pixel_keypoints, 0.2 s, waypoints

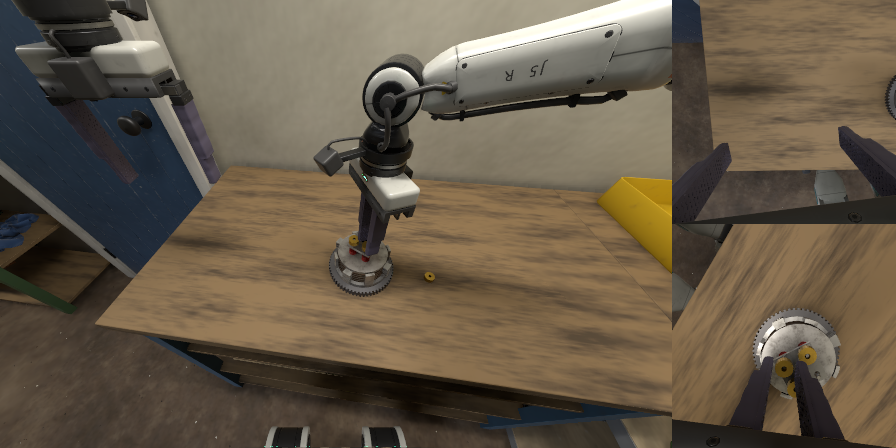R 62 34 432, -1 70 71, -32 -68 66, 26. L -270 -82 363, 0 70 72, 100 0 0, 128. Base. Head 0 46. Camera 456, 0 -70 -72

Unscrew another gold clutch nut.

R539451500531531520531519482 L283300501 E500499
